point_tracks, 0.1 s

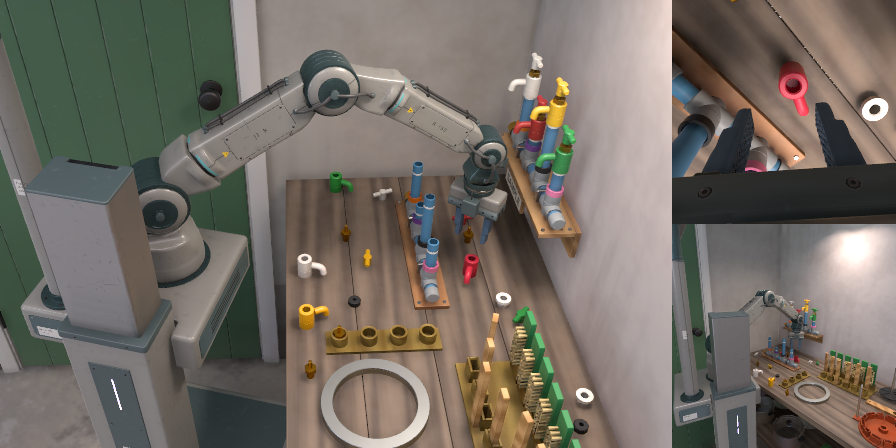R 295 19 1563, -1 76 64, 84 36 -41, 49. Base. Camera 1898, 1 -76 -64
0: (477.9, 187.7, 1.486)
1: (456.1, 226.0, 1.578)
2: (485.1, 237.4, 1.549)
base: (0.000, 0.000, 0.000)

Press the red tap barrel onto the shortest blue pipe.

0: (479.6, 201.5, 1.505)
1: (458.1, 238.7, 1.596)
2: (487.2, 249.7, 1.568)
